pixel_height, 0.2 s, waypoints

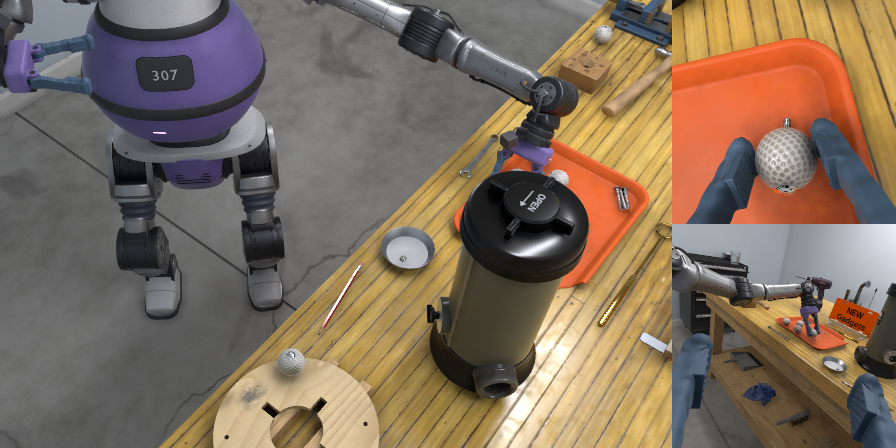R -406 758 990, 98 6 17, 17 5 -98, 98. L 345 1009 930, -35 82 -45, -79 0 61, 40. Camera 1059, 2 76 65, 100 -2 0

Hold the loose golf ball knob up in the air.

R090069291516503499495 L506181093500500500490
